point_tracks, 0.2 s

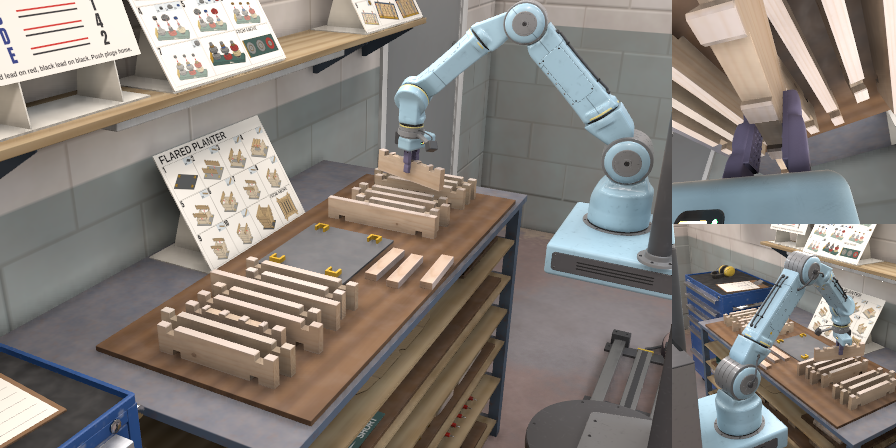R 193 -149 2032, -4 92 38, -74 23 -63, 16. Base. Camera 795, 0 -92 -39
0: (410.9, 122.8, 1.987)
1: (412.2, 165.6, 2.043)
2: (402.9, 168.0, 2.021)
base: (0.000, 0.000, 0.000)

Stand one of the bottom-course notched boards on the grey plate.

0: (404.2, 128.2, 1.950)
1: (403.6, 172.3, 2.001)
2: (397.4, 173.4, 1.990)
